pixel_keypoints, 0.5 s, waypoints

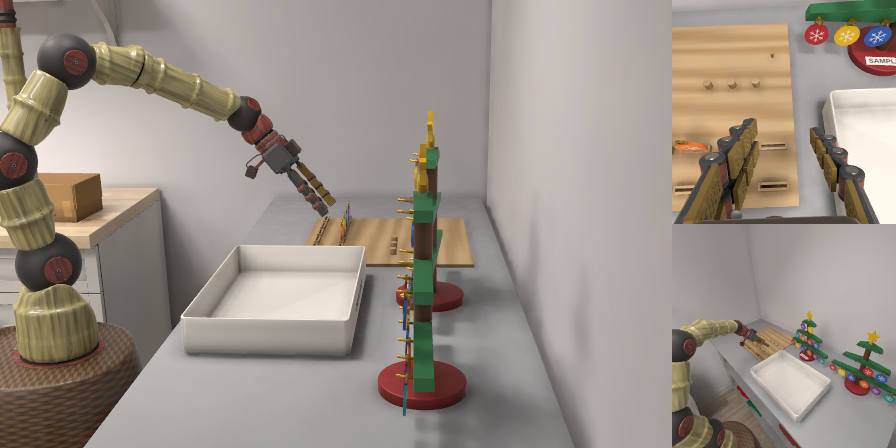R -33 -46 1788, 65 75 13, -11 25 -96, 56. Base. Camera 1410, -3 -96 -26

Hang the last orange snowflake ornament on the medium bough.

R451418589484465587480475590
